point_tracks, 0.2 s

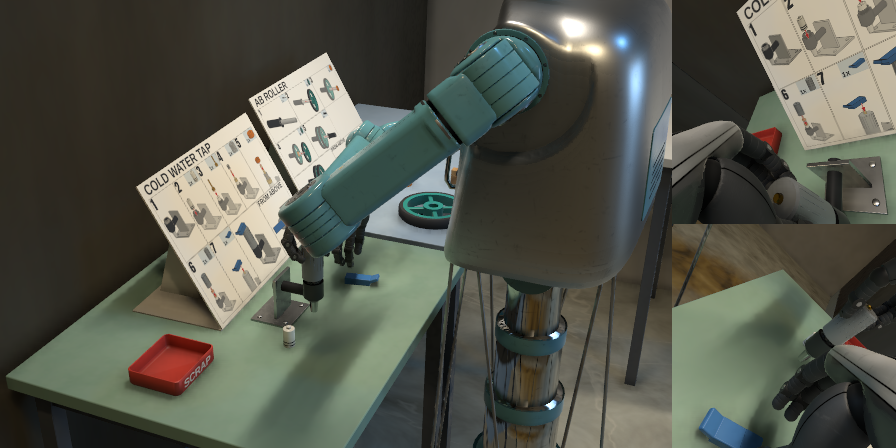R 33 60 1738, 1 90 44, -40 41 -82, 37, tips 15 21 124, 21 73 126, 4 72 125. L -43 49 1575, 1 89 45, 96 -13 24, 32, tips 16 -22 125, 22 -69 125, 4 -69 125. Base. Camera 886, -1 -90 -44
0: (351.6, 198.2, 1.685)
1: (357.1, 247.4, 1.761)
2: (345.9, 260.0, 1.715)
3: (0.015, 0.021, 0.124)
4: (0.021, 0.073, 0.126)
5: (0.004, 0.072, 0.125)
10: (309.1, 189.1, 1.521)
11: (324.8, 248.5, 1.581)
12: (296.4, 252.5, 1.569)
13: (0.016, -0.022, 0.125)
14: (0.022, -0.069, 0.125)
15: (0.004, -0.069, 0.125)
base: (0.000, 0.000, 0.000)

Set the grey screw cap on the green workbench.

0: (351.8, 198.3, 1.684)
1: (357.2, 247.5, 1.761)
2: (346.0, 260.1, 1.714)
3: (0.016, 0.021, 0.124)
4: (0.021, 0.073, 0.125)
10: (308.8, 186.6, 1.519)
11: (320.7, 246.9, 1.577)
12: (300.0, 249.7, 1.568)
13: (0.017, -0.034, 0.122)
14: (0.021, -0.062, 0.123)
15: (0.004, -0.066, 0.124)
